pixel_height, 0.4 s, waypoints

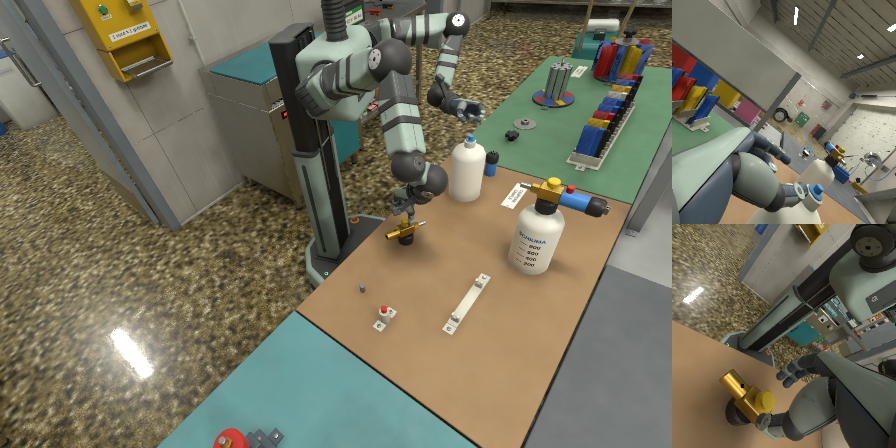R 86 665 706, -1 100 0, -35 0 94, 44, tips 12 11 104, 20 67 105, 5 68 105, -8 34 56. L 311 548 952, -22 1 -98, -98 -1 22, 17, tips 13 -19 104, 13 -60 105, 5 -37 62, -9 -34 55. Base. Camera 760, -10 68 72, 99 15 0

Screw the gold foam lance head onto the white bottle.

R405226054500499499492t500505500i500495500m500495500r501500500 L470119212500500500501t500500500i499499500m500500500r500500500 B500500500
